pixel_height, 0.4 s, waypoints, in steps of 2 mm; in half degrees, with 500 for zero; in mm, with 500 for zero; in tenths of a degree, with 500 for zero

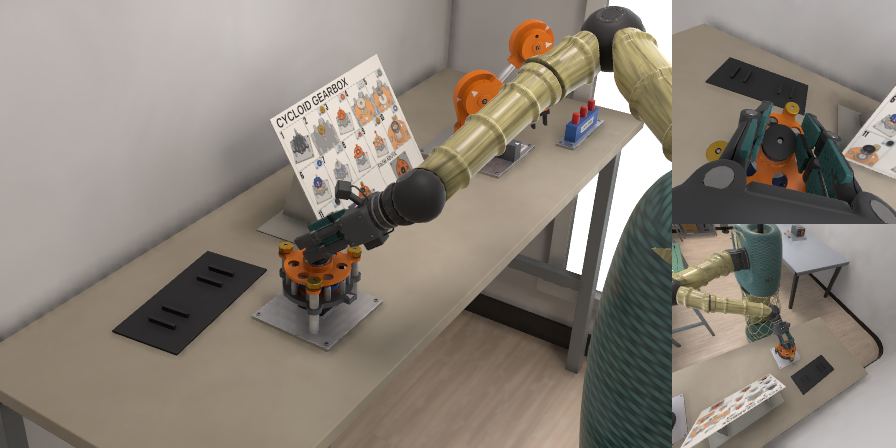R -26 886 1424, -73 59 35, 42 -1 91, 41. Base. Camera 1888, 1 51 86, 100 -1 0

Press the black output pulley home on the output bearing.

R315245496499500500460 B500500500
